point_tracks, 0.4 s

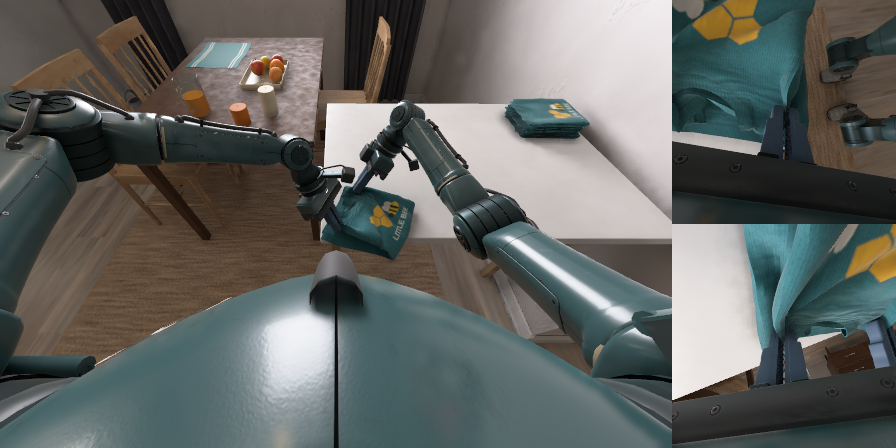R 62 -104 648, -48 65 59, 0 67 -74, 4. L 3 1 574, 40 66 63, -41 75 -52, 4. Base. Head 0 54. Camera 1284, 0 -58 -81
0: (382.8, 150.1, 0.578)
1: (356.7, 183.6, 0.657)
2: (357.3, 188.3, 0.639)
10: (313.8, 186.6, 0.499)
11: (334.1, 227.2, 0.568)
12: (338.1, 219.8, 0.581)
base: (0.000, 0.000, 0.000)
head: (0.001, 0.948)

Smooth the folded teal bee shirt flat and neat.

0: (382.2, 150.4, 0.579)
1: (356.1, 184.0, 0.658)
2: (356.6, 188.7, 0.640)
10: (308.2, 192.7, 0.489)
11: (331.8, 229.1, 0.566)
12: (335.2, 221.2, 0.577)
